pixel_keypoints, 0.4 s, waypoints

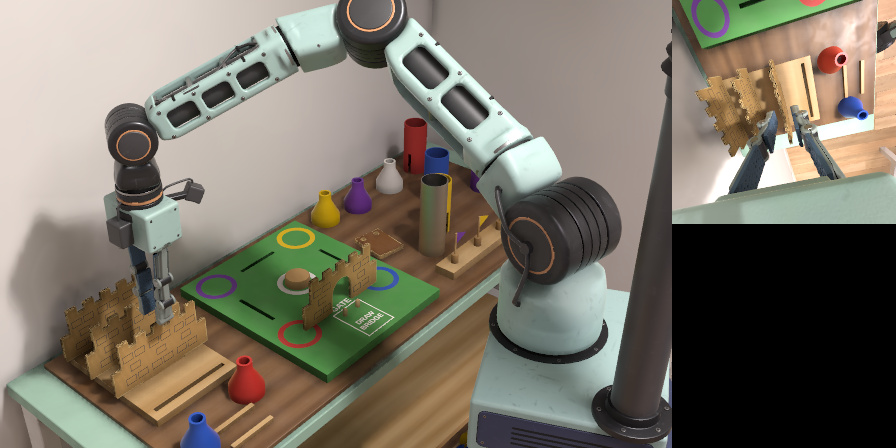R -268 119 1384, 1 85 53, 75 34 -56, 26. Base. Camera 986, -2 -84 -54

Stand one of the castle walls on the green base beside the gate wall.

R311556519312644519331662519 B500500500
